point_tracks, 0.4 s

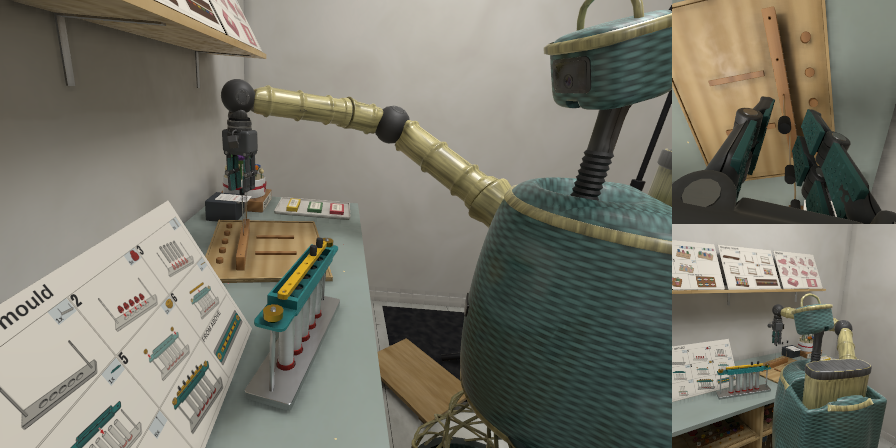R -266 -114 1017, -5 94 34, -95 -15 26, 32. Base. Camera 474, 8 -93 -35
0: (239.1, 139.1, 0.977)
1: (248.9, 183.5, 1.011)
2: (232.7, 181.4, 1.024)
base: (0.000, 0.000, 0.000)

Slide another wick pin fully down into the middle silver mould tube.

0: (239.5, 143.8, 0.981)
1: (249.1, 187.9, 1.015)
2: (232.9, 185.7, 1.029)
